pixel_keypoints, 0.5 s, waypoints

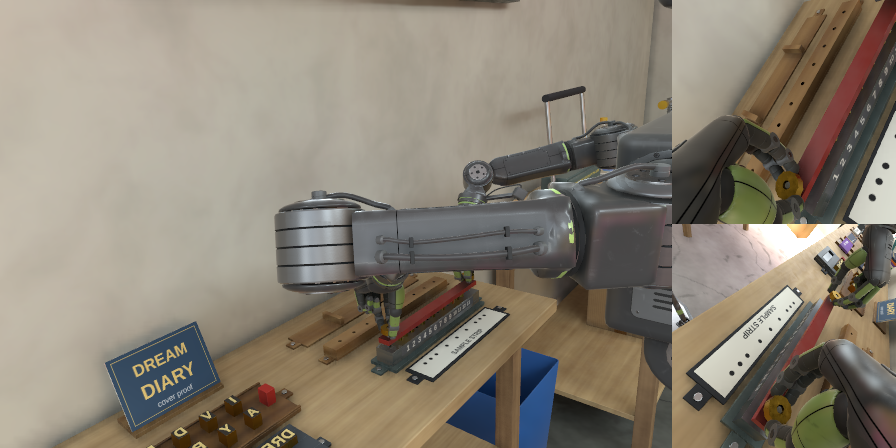R 295 111 1138, 8 95 30, -56 29 -77, 20, tips 14 29 124, 23 64 125, 6 64 124, -10 41 57, -22 41 52. L 97 190 938, 8 96 28, 25 26 -93, 19, tips 15 -29 124, 25 -62 126, 7 -64 126, -9 -41 57, -21 -41 52. Base. Camera 538, -8 -95 -29

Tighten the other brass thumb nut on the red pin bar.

R630496499635571489624574511t502508498i500496499m500497499r500502499l500501499 L547561501549656509553647493t501483495i498508497m500509497r499498499l500500500 B499500500
